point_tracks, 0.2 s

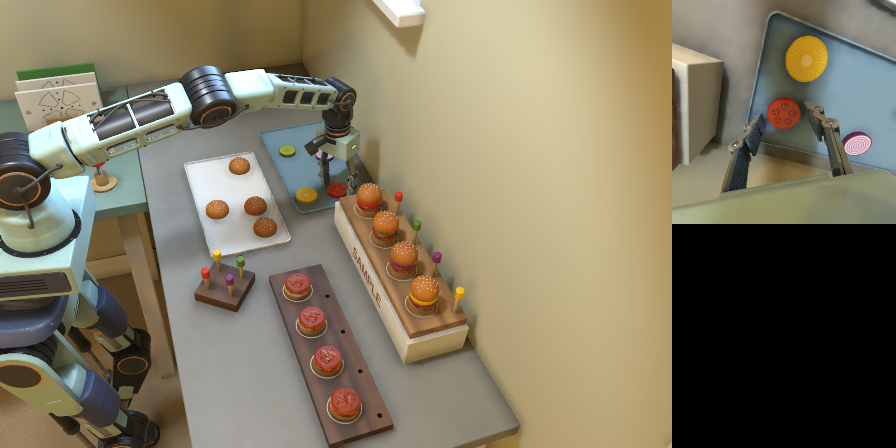R 5 -103 1590, 1 68 73, -81 -43 40, 68. Base. Camera 1044, 4 -73 -69
0: (336.7, 148.6, 1.502)
1: (350.6, 190.5, 1.572)
2: (323.5, 177.2, 1.608)
base: (0.000, 0.000, 0.000)

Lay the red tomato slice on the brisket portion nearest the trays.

0: (336.8, 148.5, 1.502)
1: (347.0, 188.7, 1.576)
2: (326.9, 178.8, 1.603)
